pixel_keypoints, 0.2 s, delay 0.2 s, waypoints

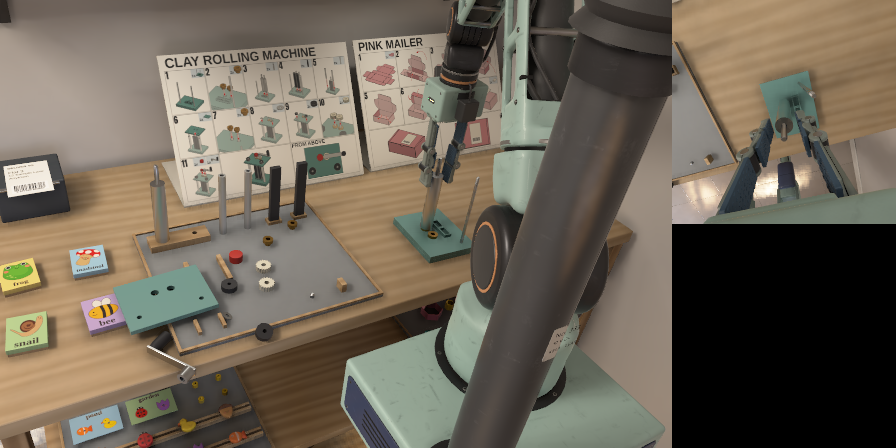R 193 -97 1132, -9 81 57, 90 -18 40, 37. Base. Camera 698, 9 -82 -57

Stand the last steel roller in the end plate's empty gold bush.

R615278461587375462615369465 B500500500
